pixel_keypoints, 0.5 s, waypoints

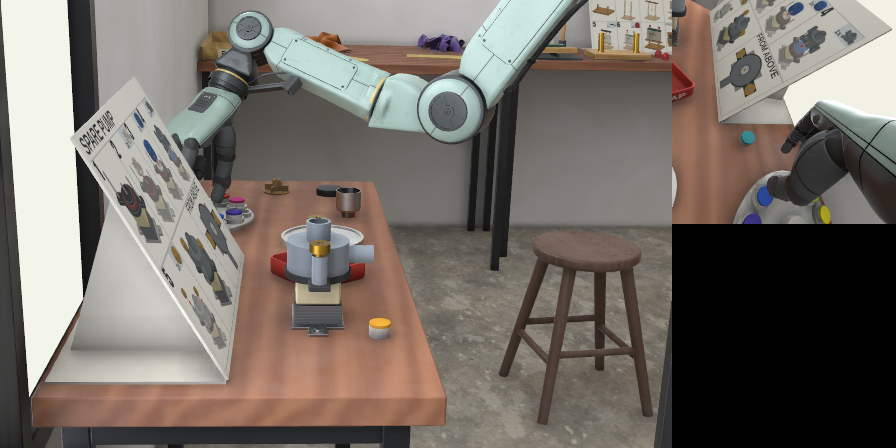R -205 -43 1544, -5 95 30, -64 20 -74, 25, tips 19 26 148, 20 87 150, 8 53 88, -13 49 79. Base. Camera 466, 2 -96 -28

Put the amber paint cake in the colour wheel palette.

R467339420469456424450464425t500500500i500500500m500500502r500500500 B500500500
